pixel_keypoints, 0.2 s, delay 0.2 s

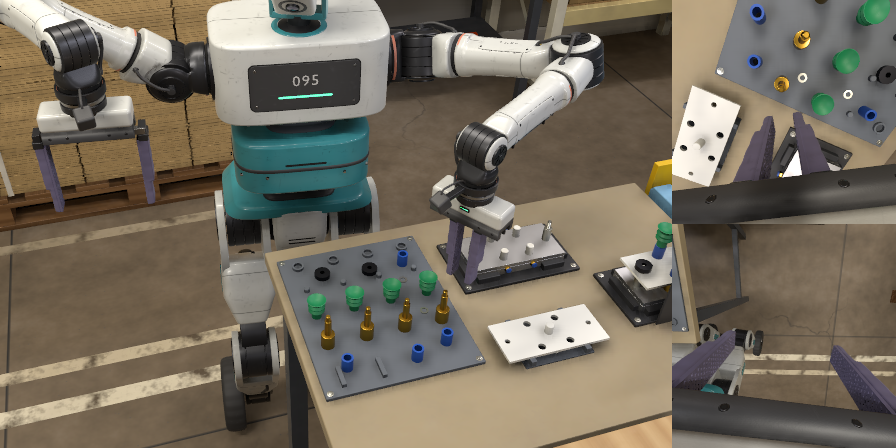R -362 -42 1198, -1 77 64, -99 10 -14, 128. L 218 81 1322, -1 77 64, -77 -42 49, 25. Base. Camera 991, 1 -77 -64

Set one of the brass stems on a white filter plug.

R255363500318453500222466500 L616506481598577482620596482 B500500500
